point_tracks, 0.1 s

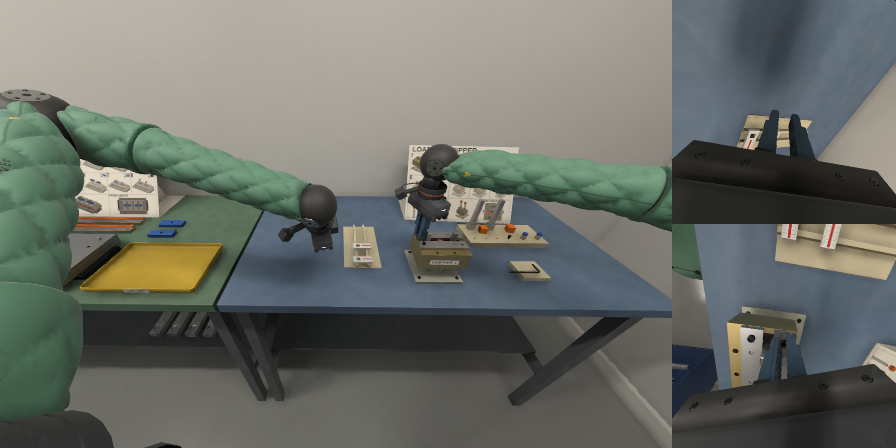R 251 21 666, 0 81 59, -35 -55 76, 9. L -40 49 652, 0 41 91, -19 -89 41, 15. Base. Camera 534, 0 -81 -58
0: (429.1, 194.2, 0.596)
1: (422.5, 232.7, 0.656)
2: (416.3, 227.2, 0.677)
10: (318.3, 222.7, 0.543)
11: (320.2, 234.2, 0.659)
12: (322.2, 245.5, 0.645)
base: (0.000, 0.000, 0.000)

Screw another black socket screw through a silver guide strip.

0: (429.2, 194.3, 0.597)
1: (420.2, 232.1, 0.659)
2: (418.9, 228.0, 0.675)
10: (318.3, 222.8, 0.543)
11: (320.2, 234.2, 0.659)
12: (322.2, 245.5, 0.645)
